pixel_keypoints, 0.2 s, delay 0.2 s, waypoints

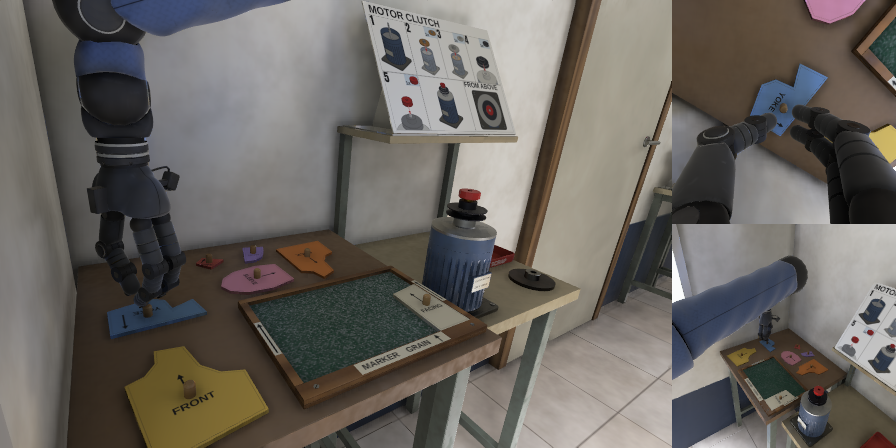R -284 89 536, -5 95 32, 91 18 -38, 18, tips 0 -21 177, 15 20 178, -15 19 178. Camera 337, 6 -94 -32

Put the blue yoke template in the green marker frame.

R295480504296593503313601506t500501500i500499500m500499500
